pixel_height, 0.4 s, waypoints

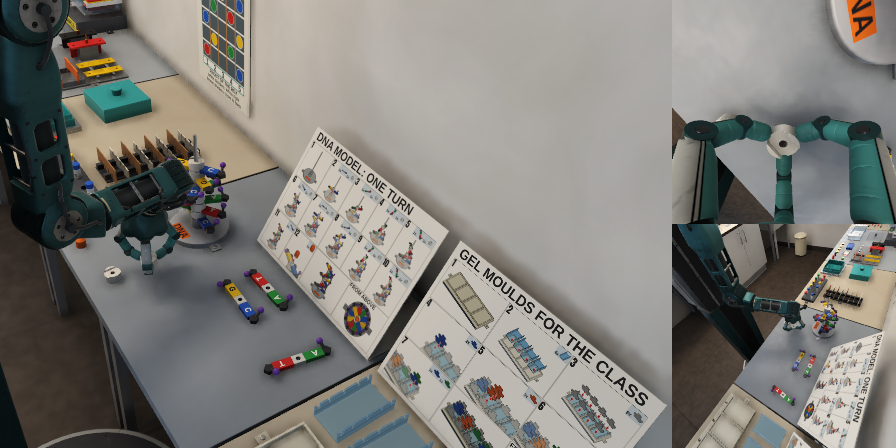R -312 981 1093, 0 100 0, 95 0 -32, 29, tips 0 -24 136, 19 11 136, -19 11 136. Base. Camera 1016, 5 61 79, 100 -8 0

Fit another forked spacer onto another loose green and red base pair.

R178280035500532500485t500503498i496497498m505496497 B501500500
